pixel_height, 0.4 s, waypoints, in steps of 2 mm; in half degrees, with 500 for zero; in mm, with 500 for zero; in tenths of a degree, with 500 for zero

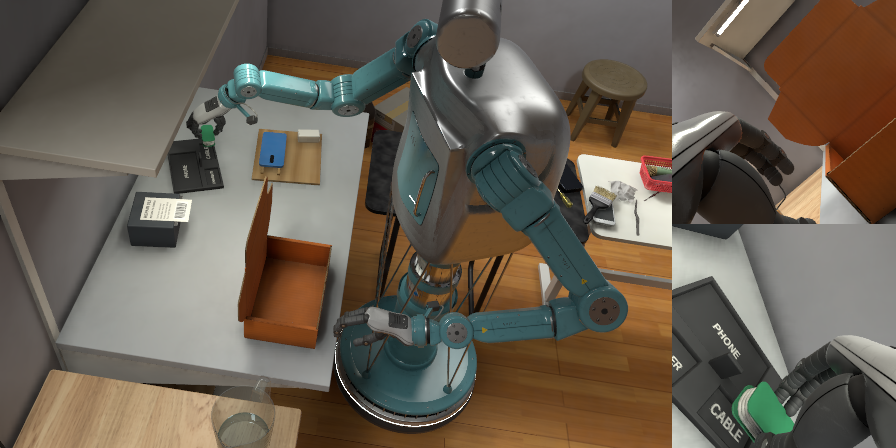R -244 1173 1424, -7 95 30, -97 1 -26, 28, tips 15 25 124, 20 68 125, 4 68 125. L 138 1152 771, -67 74 3, 74 67 -4, 45, tips 15 -17 124, 21 -77 125, 4 -76 125. Base. Camera 2054, 7 73 69, 100 -10 0

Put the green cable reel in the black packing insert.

R205133438500498500485t501519495i500487497m500492498 L348334451500500500501t500500500i500500500m500500499 B500500500
